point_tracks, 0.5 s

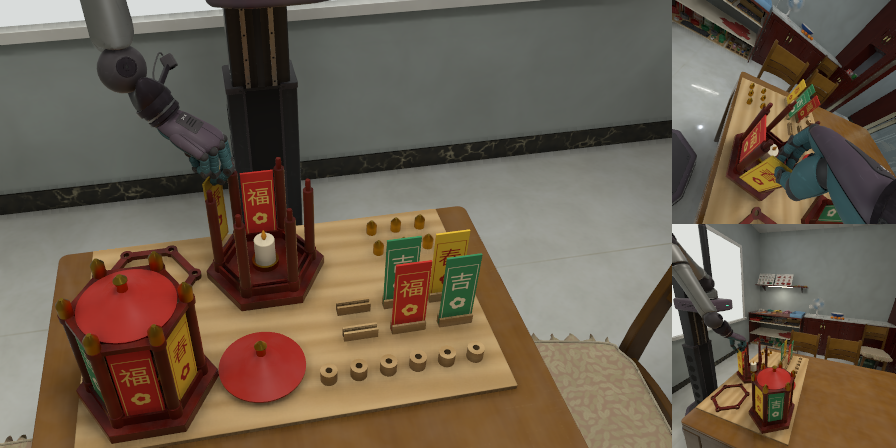R -221 -85 1255, 3 75 66, 97 14 -20, 0, tips 17 43 121, 22 58 123, 4 57 121, -10 40 66, -21 39 60. Base. Camera 1756, 0 -76 -65
0: (199.5, 117.2, 1.175)
1: (204.6, 174.2, 1.257)
2: (215.2, 175.7, 1.253)
3: (0.017, 0.043, 0.121)
4: (0.022, 0.058, 0.123)
5: (0.004, 0.057, 0.121)
6: (-0.010, 0.040, 0.066)
7: (-0.021, 0.039, 0.060)
base: (0.000, 0.000, 0.000)

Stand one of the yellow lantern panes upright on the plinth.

0: (211.0, 121.8, 1.173)
1: (214.3, 178.5, 1.255)
2: (224.9, 180.1, 1.251)
3: (0.018, 0.050, 0.118)
4: (0.022, 0.053, 0.121)
5: (0.005, 0.054, 0.119)
6: (-0.010, 0.041, 0.065)
7: (-0.021, 0.039, 0.059)
